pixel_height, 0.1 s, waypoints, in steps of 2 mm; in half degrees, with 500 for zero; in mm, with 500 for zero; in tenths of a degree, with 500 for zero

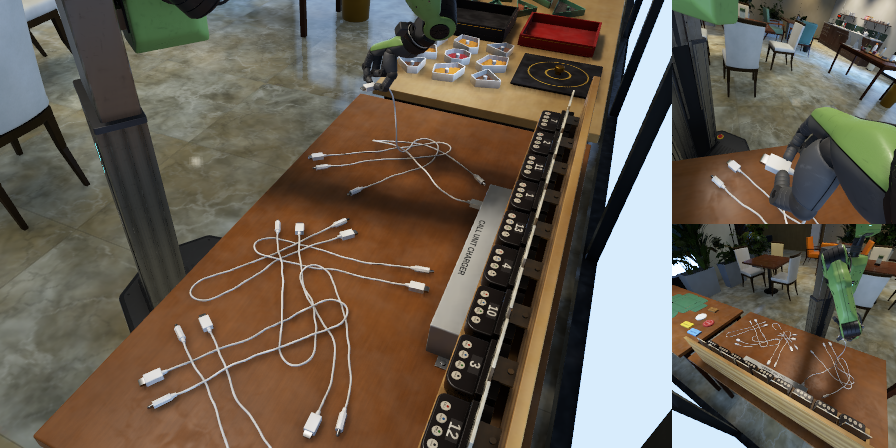R 87 544 1101, -28 95 -16, -49 0 87, 6, tips 18 32 106, 18 61 108, 6 45 63, -10 43 55. Base. Camera 1536, 0 65 76, 100 -1 0

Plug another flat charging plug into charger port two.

R372088496500500499494t501516491i504482489m500500500r500499501 B508500520
